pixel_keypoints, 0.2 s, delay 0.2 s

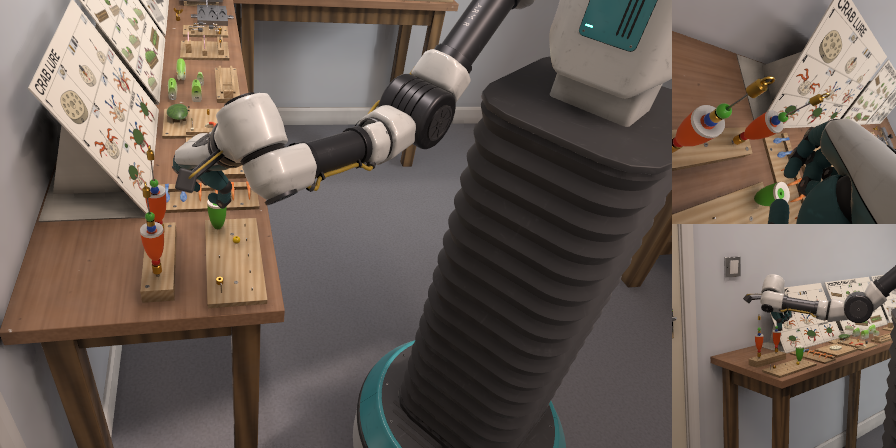R -203 -44 884, -2 61 79, -80 -48 35, 11, tips 18 29 107, 18 66 107, 6 43 74, -10 40 66, -21 39 60. Base. Camera 691, 10 -78 -62

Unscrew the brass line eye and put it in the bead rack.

R354315516368422497358407504t500500500i500500500m500500500r500500500l500500499 B500500500
